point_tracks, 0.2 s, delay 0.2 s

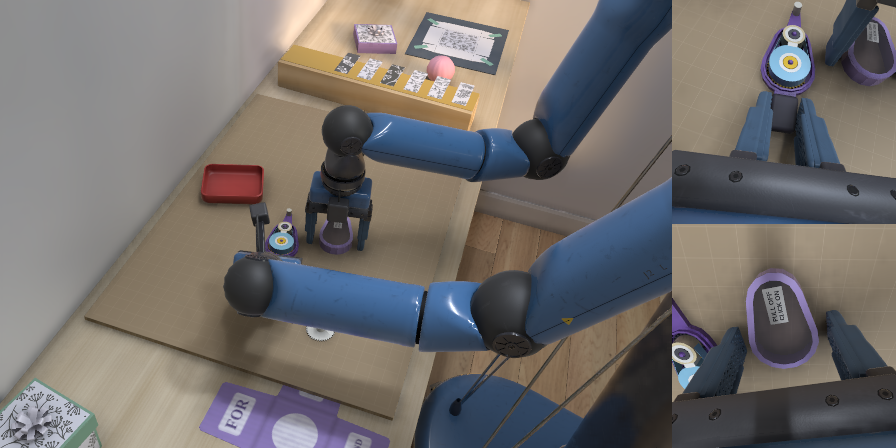R 0 22 1109, -7 71 70, 99 14 -3, 76. L -97 64 1045, 3 -6 100, 99 12 -3, 25. Base. Camera 1629, 7 -72 -69
0: (340.7, 183.1, 1.026)
1: (307.3, 232.2, 1.111)
2: (362.9, 239.8, 1.108)
10: (264.0, 273.2, 0.925)
11: (288.5, 264.5, 1.044)
12: (261.0, 261.0, 1.045)
base: (0.000, 0.000, 0.000)

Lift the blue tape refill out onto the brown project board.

0: (341.0, 179.6, 1.021)
1: (307.4, 229.1, 1.106)
2: (363.3, 236.9, 1.103)
10: (263.9, 272.9, 0.926)
11: (285.3, 264.2, 1.045)
12: (264.1, 261.5, 1.046)
